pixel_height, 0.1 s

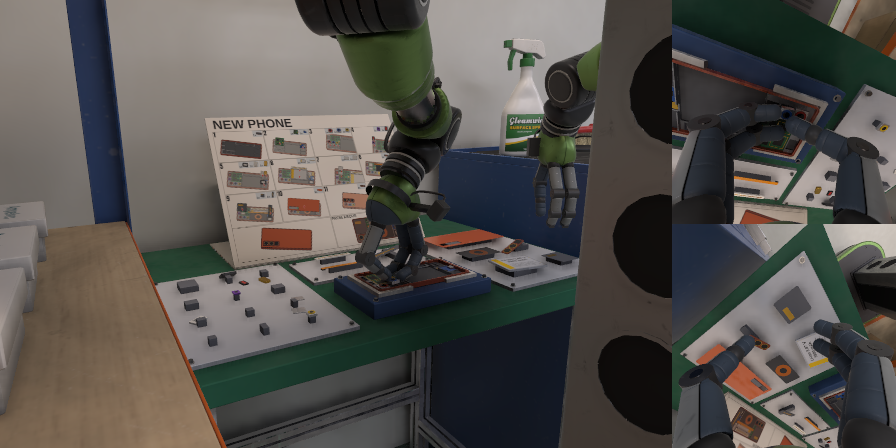R 375 184 844, 0 100 0, -5 0 -100, 65, tips 0 -42 146, 12 40 147, -12 40 147. L 75 244 673, -4 100 -4, -74 -5 -67, 2, tips 0 10 129, 12 -11 131, -12 -6 130. Base. Camera 271, 0 23 97, 100 2 0

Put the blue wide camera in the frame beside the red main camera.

R548212087500500500501t500500500i500500500m500500500 L389281025500500500498t500498498i500503498m500500500 B500500500
